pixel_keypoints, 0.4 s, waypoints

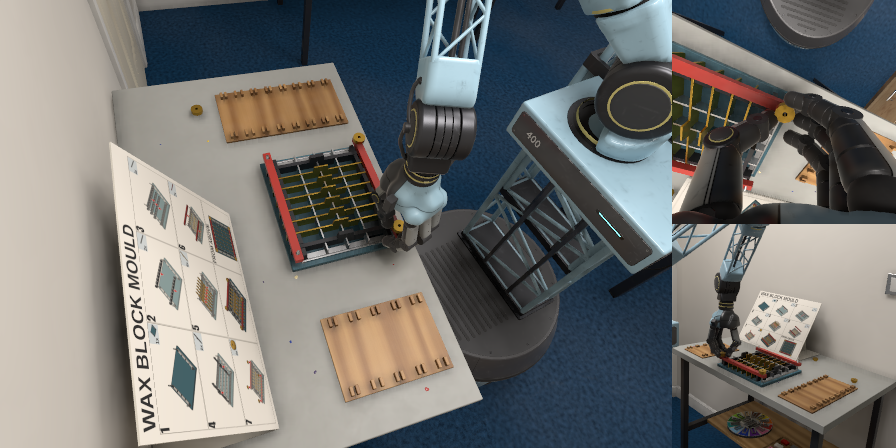R 117 6 881, -11 50 86, 64 70 -33, 19, tips 0 -20 176, 30 9 175, 0 23 177, -30 11 176. Camera 1610, 11 -50 -86

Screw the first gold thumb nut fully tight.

R576453496548493496574518497t500487499i500523502m500513501r500516502
